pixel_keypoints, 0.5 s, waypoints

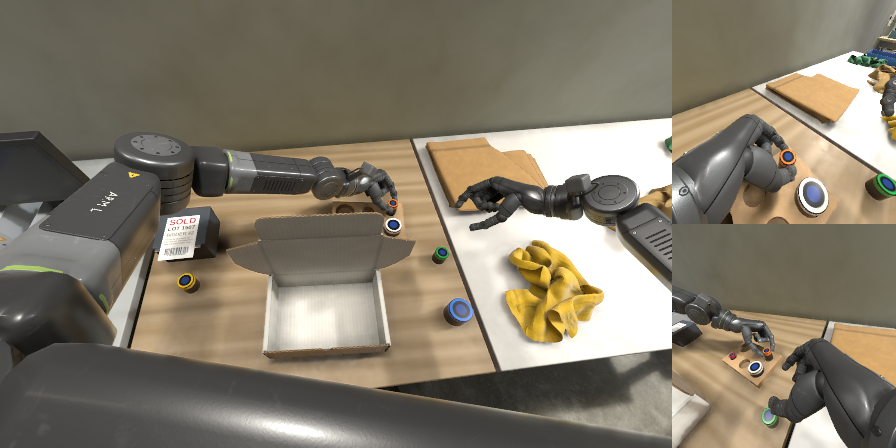R 285 -21 616, -68 54 50, -26 -81 52, 29, tips 15 17 124, 15 77 125, 6 43 74, -10 40 66, -21 39 60. L 144 -54 740, 61 64 47, -41 76 -50, 12, tips 15 -28 124, 16 -65 125, 7 -45 63, -10 -43 56, -22 -42 50. Base. Head 8 57. Camera 1448, 0 -54 -84

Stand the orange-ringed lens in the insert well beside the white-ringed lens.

R685433500636500497624470503t500500500i501499500m500500500r500500500l500500500 L527420506552474510555466502t501490497i501510498m500500500r500501500l501500500 B500500500 E501499
